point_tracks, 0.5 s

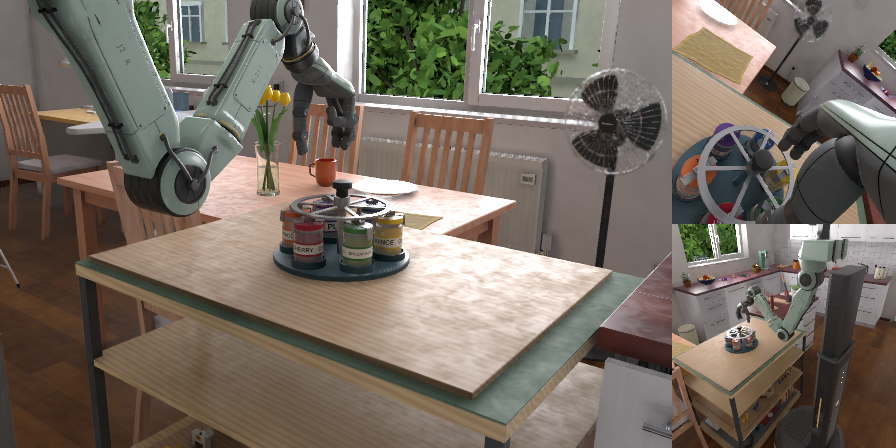R -27 -155 1261, -1 96 28, 70 -19 68, 79, tips 19 7 149, 31 105 150, 8 106 150, -13 48 79. Base. Camera 457, 1 -96 -27
0: (321.1, 76.5, 1.228)
1: (301.6, 144.2, 1.227)
2: (339.3, 138.5, 1.295)
3: (0.019, 0.007, 0.149)
4: (0.031, 0.105, 0.150)
5: (0.008, 0.106, 0.150)
6: (-0.013, 0.048, 0.079)
base: (0.000, 0.000, 0.000)

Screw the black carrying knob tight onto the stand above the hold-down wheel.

0: (320.2, 77.2, 1.227)
1: (300.2, 144.9, 1.225)
2: (338.7, 139.5, 1.293)
4: (0.031, 0.106, 0.150)
6: (-0.013, 0.049, 0.079)
